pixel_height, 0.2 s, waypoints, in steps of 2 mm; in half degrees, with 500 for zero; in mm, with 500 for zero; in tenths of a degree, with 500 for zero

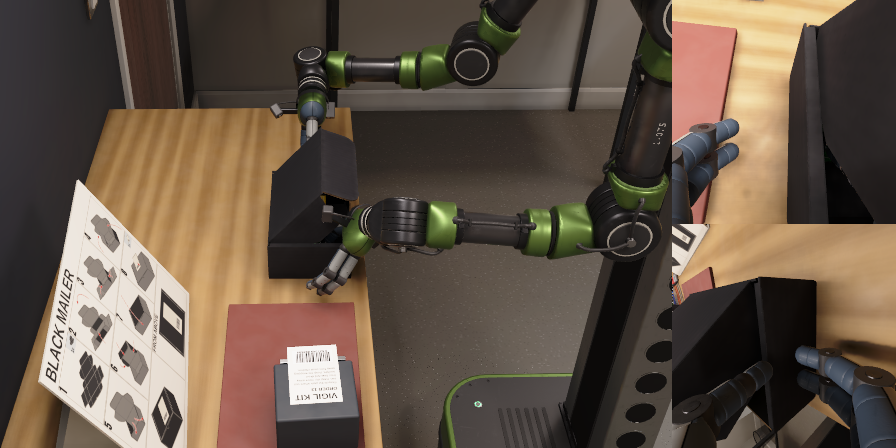R -38 999 1445, -2 70 -72, -5 72 70, 20, tips 0 -18 145, 12 18 147, -12 18 147. L -15 1036 1184, -62 78 7, 2 -6 100, 74, tips 0 45 146, 12 -46 147, -12 -47 147. Base. Camera 1974, 1 62 78, 100 -1 0

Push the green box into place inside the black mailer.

R309168484502500499485t500509498i500500500m500500500 L319265466498500499505t500505501i500500500m500500500 B500500500
